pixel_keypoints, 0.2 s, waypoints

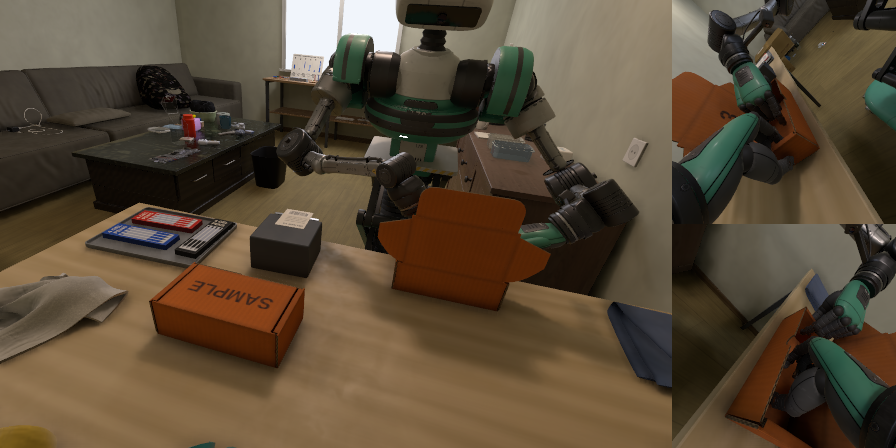R 194 99 694, -13 96 23, 97 17 -15, 26, tips 15 19 124, 15 76 126, 6 44 73, -10 41 64, -22 40 58. L 314 104 664, -24 89 38, 95 30 -10, 0, tips 16 -37 123, 17 -57 125, 6 -45 62, -10 -43 56, -22 -41 51. Base. Camera 412, 8 -88 -46

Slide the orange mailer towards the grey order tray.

R589491480567574481588579483t500500500i500498500m500500500r500500500l500500500 L671499483648586483638581483t501487495i502513495m500500501r500500500l500500500 B500500500
